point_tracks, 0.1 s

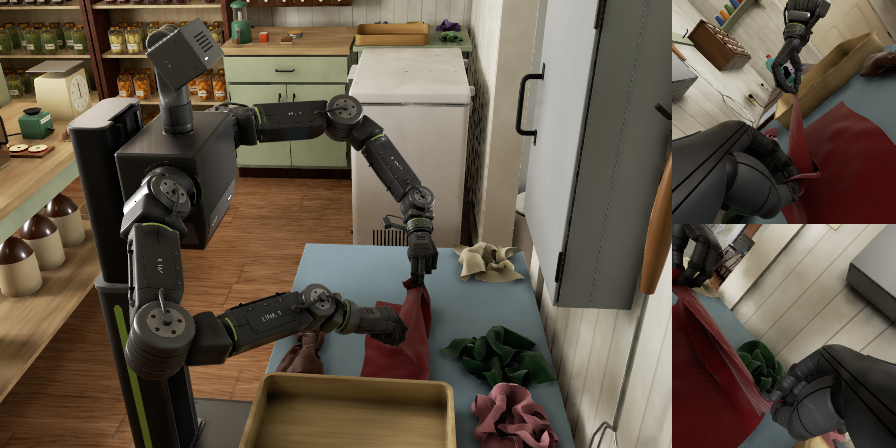R 112 232 1288, 42 75 50, 88 -48 -1, 0, tips 13 38 101, 20 47 104, 5 45 103, -9 36 47, -18 35 43. L 187 135 1507, 2 99 11, 2 -11 99, 0, tips 14 -34 103, 20 -47 104, 6 -47 104, -9 -36 47, -18 -35 42. Base. Camera 1675, -3 -88 -47
0: (367.5, 298.1, 1.228)
1: (387.2, 342.9, 1.288)
2: (396.0, 338.0, 1.288)
3: (0.013, 0.038, 0.101)
4: (0.020, 0.047, 0.104)
5: (0.005, 0.045, 0.103)
6: (-0.009, 0.036, 0.047)
7: (-0.018, 0.035, 0.043)
10: (415.5, 230.0, 1.493)
11: (415.5, 280.7, 1.517)
12: (416.5, 282.4, 1.497)
13: (0.014, -0.034, 0.103)
14: (0.020, -0.047, 0.104)
15: (0.006, -0.047, 0.104)
16: (-0.009, -0.036, 0.047)
17: (-0.018, -0.035, 0.042)
base: (0.000, 0.000, 0.000)

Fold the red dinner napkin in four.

0: (349.4, 307.3, 1.247)
1: (372.5, 349.3, 1.308)
2: (381.3, 344.0, 1.307)
3: (0.014, 0.040, 0.101)
4: (0.019, 0.045, 0.104)
5: (0.005, 0.044, 0.103)
6: (-0.009, 0.036, 0.046)
10: (406.0, 235.8, 1.506)
11: (405.5, 285.6, 1.532)
12: (406.0, 287.6, 1.511)
13: (0.014, -0.040, 0.100)
14: (0.019, -0.044, 0.103)
15: (0.005, -0.045, 0.103)
